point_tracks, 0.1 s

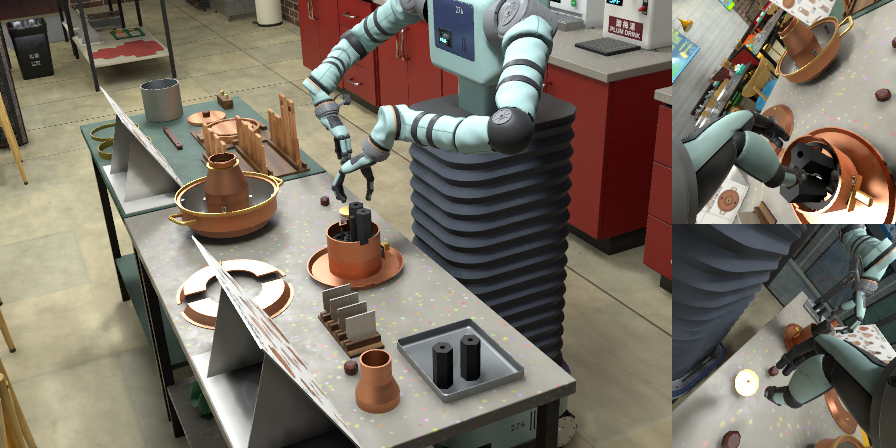R 17 -175 2161, 7 90 43, 38 37 -85, 27, tips 13 20 104, 18 59 106, 4 59 105. L 46 -63 1870, 8 90 43, 99 -3 -13, 43, tips 12 -12 105, 18 -67 105, 3 -67 105. Base. Camera 1687, -7 -90 -44
0: (338.3, 113.5, 2.110)
1: (338.2, 154.2, 2.181)
2: (345.0, 159.6, 2.141)
3: (0.013, 0.020, 0.104)
4: (0.018, 0.059, 0.106)
5: (0.004, 0.059, 0.105)
10: (351.2, 145.9, 1.818)
11: (368.7, 194.8, 1.866)
12: (341.5, 195.7, 1.874)
13: (0.012, -0.012, 0.105)
14: (0.018, -0.067, 0.105)
15: (0.003, -0.067, 0.105)
base: (0.000, 0.000, 0.000)

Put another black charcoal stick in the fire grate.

0: (338.3, 113.5, 2.110)
1: (338.2, 154.2, 2.181)
2: (345.1, 159.6, 2.141)
3: (0.013, 0.019, 0.104)
10: (354.2, 143.9, 1.790)
11: (372.7, 193.0, 1.839)
12: (343.5, 194.9, 1.843)
13: (0.013, -0.010, 0.105)
14: (0.018, -0.068, 0.105)
15: (0.003, -0.068, 0.105)
